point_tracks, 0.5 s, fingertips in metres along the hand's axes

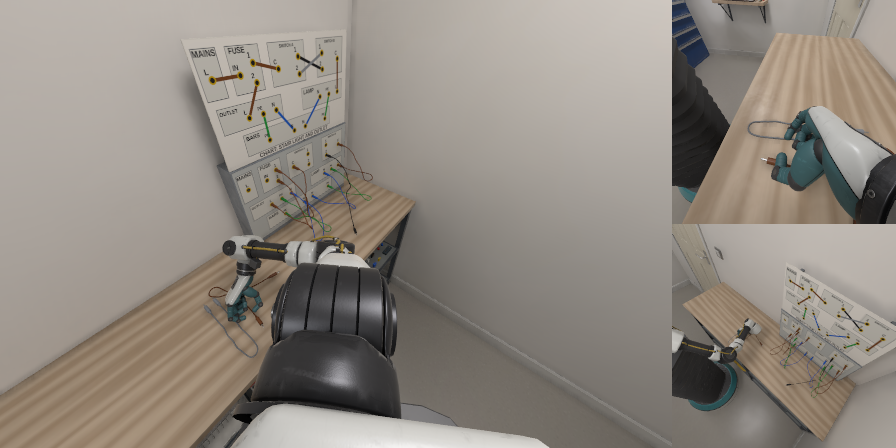R -271 294 716, 38 88 29, -77 48 -43, 11, tips 17 28 106, 17 66 108, 6 43 74, -10 41 66, -21 39 60. Base. Head -84 43. Camera 750, 0 -73 -68
0: (230.6, 285.2, 0.681)
1: (254.6, 311.9, 0.722)
2: (245.5, 318.3, 0.709)
3 thumb: (0.017, 0.028, 0.106)
4 index: (0.017, 0.066, 0.108)
5 middle: (0.006, 0.043, 0.074)
6 ring: (-0.010, 0.041, 0.066)
7 little: (-0.021, 0.039, 0.060)
base: (0.000, 0.000, 0.000)
head: (-1.464, 0.747)

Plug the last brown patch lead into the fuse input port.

0: (237.6, 288.7, 0.703)
1: (260.1, 314.3, 0.746)
2: (251.5, 320.9, 0.730)
4 index: (0.018, 0.066, 0.107)
5 middle: (0.006, 0.043, 0.073)
6 ring: (-0.010, 0.041, 0.065)
7 little: (-0.021, 0.039, 0.059)
head: (-1.462, 0.747)
